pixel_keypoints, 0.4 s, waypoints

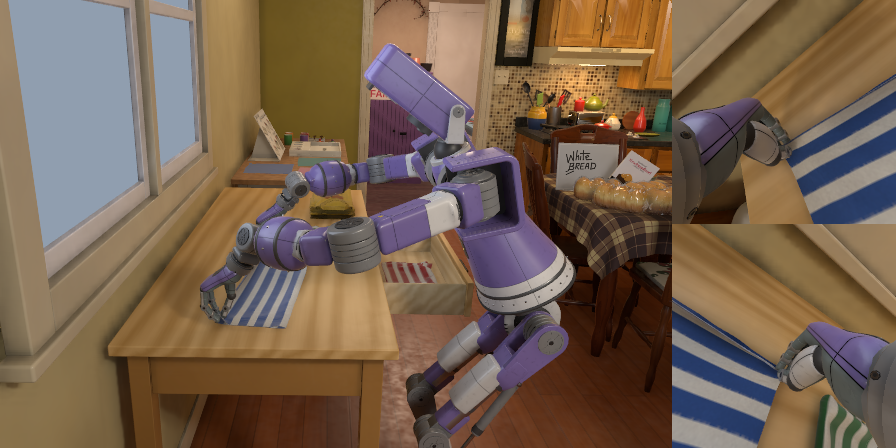R -222 64 1847, 4 95 30, -99 1 11, 0, tips 15 46 121, 21 57 125, 5 54 123, -13 53 122. L -277 218 1354, 4 95 30, 99 -1 -12, 0, tips 16 -44 123, 21 -58 126, 4 -55 124, -13 -52 122. Base. Camera 1450, 2 -95 -30

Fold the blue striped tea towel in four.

R428477500436529500430529500t502507497i500492497m500500500r500501500 L378567501389634501381635501t501489496i499511496m500501499r500499500 B500500500
